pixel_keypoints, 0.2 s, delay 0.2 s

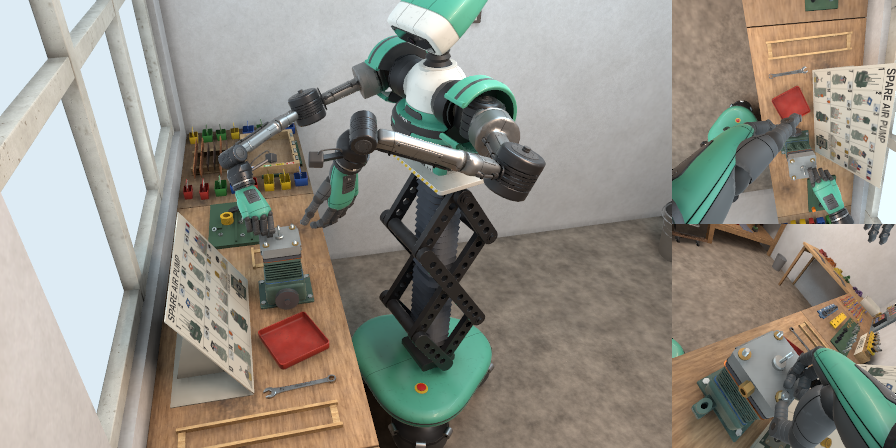R -193 28 1519, 5 83 56, 54 45 -71, 8, tips 17 30 107, 18 63 108, 6 43 74, -10 40 66, -22 39 60. L -54 -61 1178, -62 0 78, -27 -94 -22, 10, tips 69 -88 87, 29 -109 120, 5 -116 127, -18 -110 121, -41 -93 104. Base. Camera 1057, -4 -83 -56

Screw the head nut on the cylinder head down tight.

R423457500427510499428516501t500499500i501492500m500500500r500500500l500500500 L510451500472447501475463500t499501500i500500500m500500500r500500500l500500500 B500500500
